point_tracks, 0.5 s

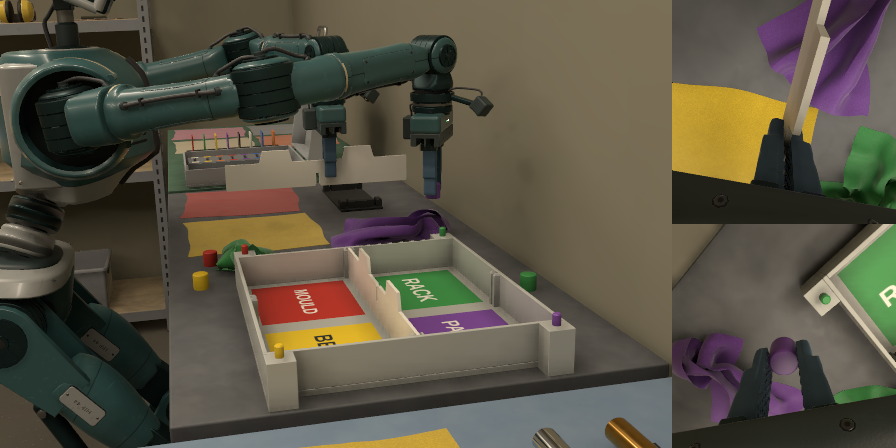R 157 -63 1309, 3 96 26, -32 26 -91, 23. L -11 -99 1470, 3 96 26, 17 25 -95, 3. Base. Camera 401, -4 -97 -25
0: (431.4, 110.8, 1.277)
1: (434.1, 181.7, 1.328)
2: (428.7, 187.4, 1.289)
10: (326.8, 103.1, 1.439)
11: (329.9, 170.1, 1.459)
12: (327.9, 167.7, 1.481)
base: (0.000, 0.000, 0.000)

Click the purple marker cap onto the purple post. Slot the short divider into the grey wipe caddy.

0: (431.4, 110.8, 1.277)
1: (432.7, 183.2, 1.318)
2: (430.2, 185.9, 1.300)
10: (326.6, 103.2, 1.435)
11: (329.7, 170.3, 1.456)
12: (327.6, 168.2, 1.476)
base: (0.000, -0.001, 0.000)
